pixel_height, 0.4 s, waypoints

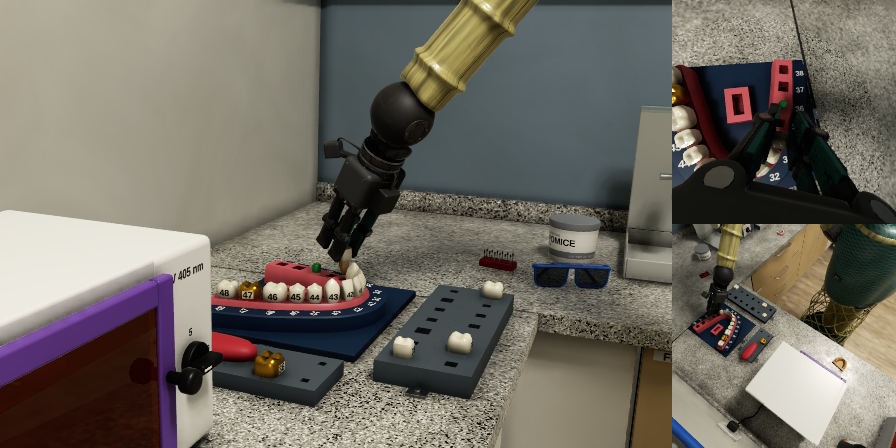R 12 279 1086, -34 86 37, 72 -1 69, 20. Base. Camera 380, 1 23 97, 100 -2 0

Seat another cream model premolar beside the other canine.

R339241099500500500480 B500500500
